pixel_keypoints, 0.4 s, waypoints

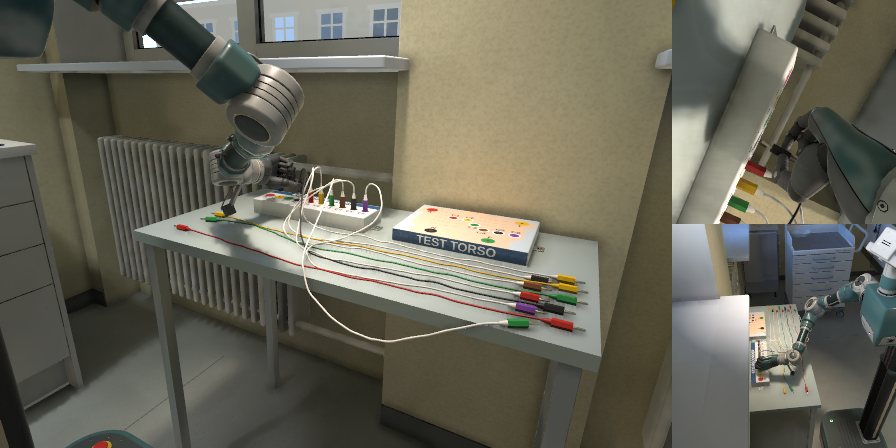R -86 -102 1097, 94 21 26, -19 -31 93, 1, tips 18 35 106, 19 57 108, 7 45 62, -11 43 55, -23 42 51. Base. Camera 338, 1 -95 -32

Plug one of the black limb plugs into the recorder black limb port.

R420429503466445506465444500t501507496i502493496m500499501r501499500l500500500 B500500500
